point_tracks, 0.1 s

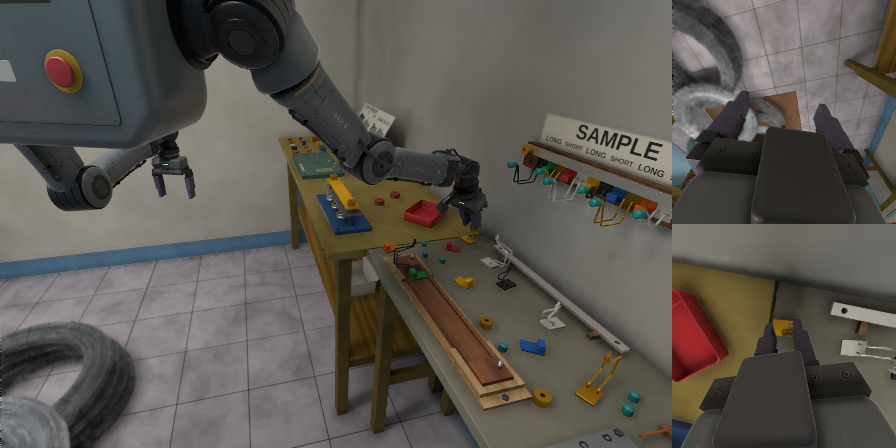R 420 -4 1095, 36 68 64, 57 38 -73, 26. L -526 -101 1172, 0 89 46, 99 7 -13, 94. Base. Camera 1387, 0 -89 -46
0: (465.9, 193.2, 1.019)
1: (464.6, 219.1, 1.112)
2: (477.2, 224.7, 1.078)
10: (168.2, 157.1, 1.116)
11: (192.1, 193.4, 1.164)
12: (160.0, 191.4, 1.179)
base: (0.000, 0.000, 0.000)

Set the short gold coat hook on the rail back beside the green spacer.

0: (465.9, 193.9, 1.020)
1: (468.1, 221.2, 1.104)
2: (473.6, 223.6, 1.089)
